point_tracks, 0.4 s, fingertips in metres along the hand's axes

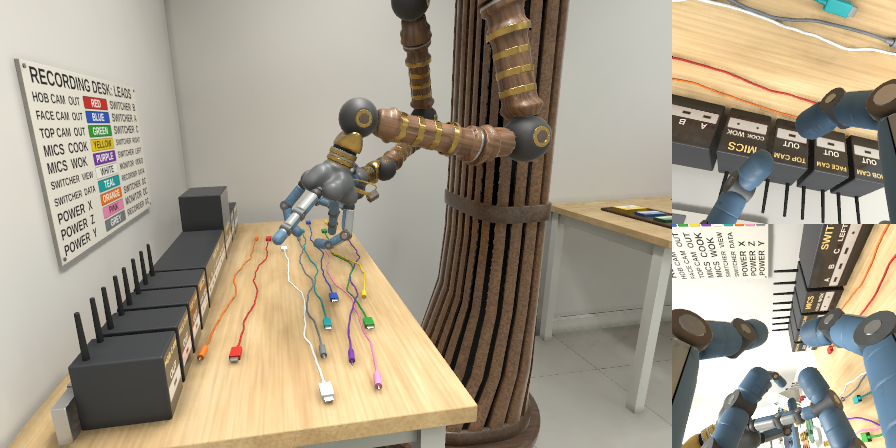R -52 -93 1185, -76 33 -56, 56 77 -30, 44, tips 0 -32 179, 32 0 179, 0 32 179, -32 0 179. L -64 37 868, -39 90 17, 86 42 -28, 32, tips 0 26 163, 146 0 157, 0 -26 162, -146 0 157. Base. Camera 436, -3 -97 -25
0: (347.7, 180.6, 1.251)
1: (311.8, 183.6, 1.194)
2: (323.5, 199.7, 1.175)
3 thumb: (0.000, -0.032, 0.179)
4 index: (0.032, 0.000, 0.179)
5 middle: (0.000, 0.032, 0.179)
6 ring: (-0.032, 0.000, 0.179)
10: (326.9, 189.5, 0.848)
11: (315.8, 245.5, 0.861)
12: (295.6, 235.0, 0.876)
13 thumb: (0.000, 0.026, 0.163)
14 index: (0.146, 0.000, 0.157)
15 middle: (0.000, -0.026, 0.162)
16 ring: (-0.146, 0.000, 0.157)
base: (0.000, 0.000, 0.000)

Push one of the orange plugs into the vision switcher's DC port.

0: (347.9, 192.8, 1.261)
1: (312.3, 196.3, 1.203)
2: (323.8, 212.4, 1.184)
3 thumb: (0.000, -0.031, 0.179)
10: (327.4, 207.1, 0.857)
11: (316.3, 262.3, 0.870)
12: (296.3, 251.6, 0.885)
15 middle: (0.000, -0.026, 0.163)
